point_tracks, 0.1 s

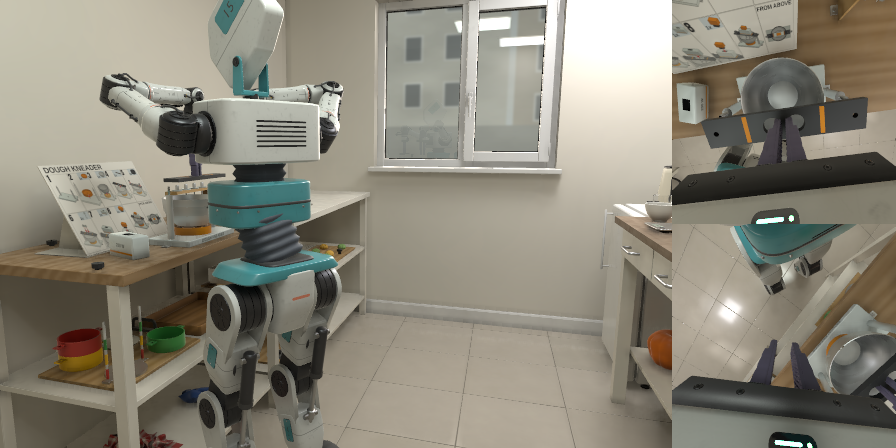R -268 -162 1731, 1 99 16, -98 4 -17, 26. L -476 -168 1738, 1 99 15, 30 -15 94, 8. Base. Camera 1189, 0 -99 -16
0: (254.9, 139.7, 1.711)
1: (262.9, 175.4, 1.734)
2: (249.3, 175.6, 1.727)
10: (193.7, 138.1, 1.719)
11: (197.8, 173.5, 1.751)
12: (193.2, 174.0, 1.725)
base: (0.000, 0.000, 0.000)

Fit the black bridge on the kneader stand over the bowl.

0: (254.9, 139.8, 1.711)
1: (262.9, 175.4, 1.735)
2: (249.2, 175.7, 1.727)
10: (189.5, 139.7, 1.725)
11: (193.0, 175.0, 1.753)
12: (189.7, 175.4, 1.734)
